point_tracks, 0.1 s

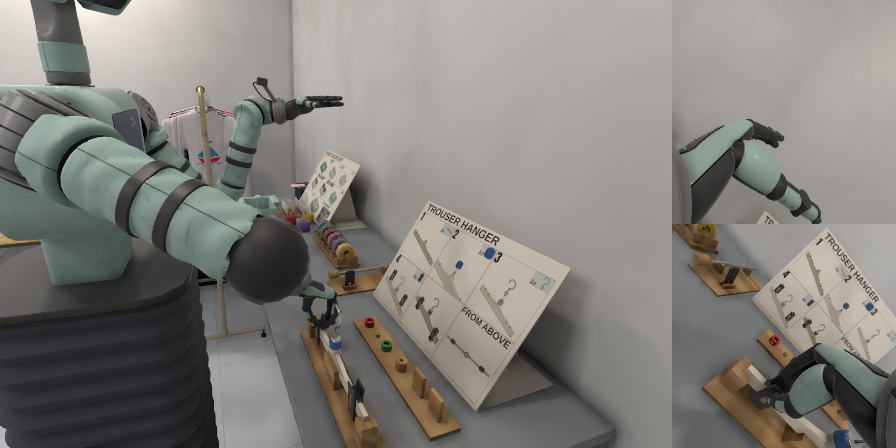R -33 208 781, 0 94 35, 94 -12 32, 11, tips 13 26 104, 17 50 105, 4 50 106. L -19 -304 920, 83 16 -54, -55 37 -75, 81, tips 13 10 103, 18 -89 104, 3 -89 105. Base. Camera 539, 2 -94 -34
0: (318.9, 270.4, 0.739)
1: (312.6, 322.1, 0.776)
2: (326.7, 319.1, 0.786)
3: (0.013, 0.026, 0.104)
4: (0.017, 0.050, 0.105)
5: (0.004, 0.050, 0.106)
10: (290.8, 102.7, 0.984)
11: (315.4, 104.4, 0.882)
12: (338.3, 99.5, 0.957)
13: (0.013, 0.010, 0.103)
14: (0.018, -0.089, 0.104)
15: (0.003, -0.089, 0.105)
base: (0.000, 0.000, 0.000)

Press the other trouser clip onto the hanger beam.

0: (318.7, 274.0, 0.742)
1: (315.1, 324.7, 0.781)
2: (324.1, 322.8, 0.788)
3: (0.015, 0.047, 0.096)
4: (0.017, 0.035, 0.099)
5: (0.004, 0.042, 0.102)
10: (290.6, 102.7, 0.984)
11: (315.2, 104.4, 0.882)
12: (338.2, 99.4, 0.957)
